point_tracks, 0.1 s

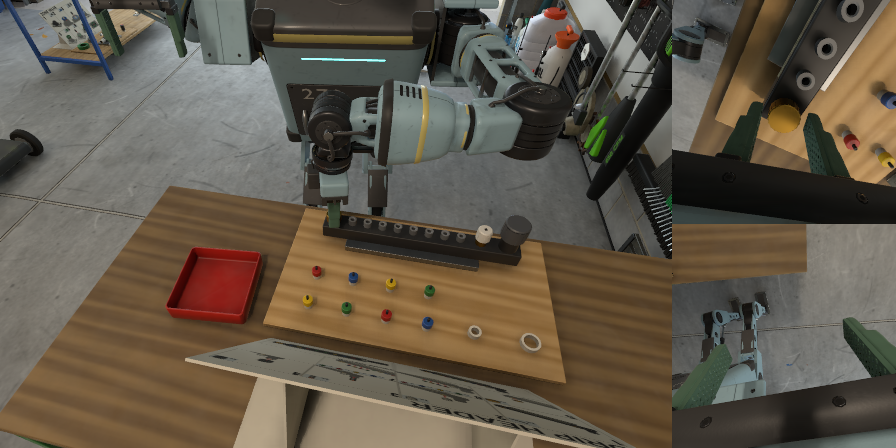R -342 -321 709, 1 67 74, -100 -4 5, 110. L -5 -23 763, 1 68 74, 7 73 -67, 42. Base. Camera 629, -1 -67 -74
0: (120.9, -28.3, 0.620)
1: (183.0, 48.0, 0.705)
2: (114.0, 46.6, 0.712)
10: (331.6, 163.2, 0.675)
11: (333.5, 222.8, 0.743)
12: (331.4, 200.5, 0.784)
base: (0.000, 0.000, 0.000)

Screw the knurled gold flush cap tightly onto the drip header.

0: (120.9, -28.2, 0.620)
1: (183.1, 48.1, 0.705)
2: (114.1, 46.7, 0.712)
10: (331.6, 163.0, 0.675)
11: (333.4, 222.2, 0.743)
12: (331.5, 200.6, 0.783)
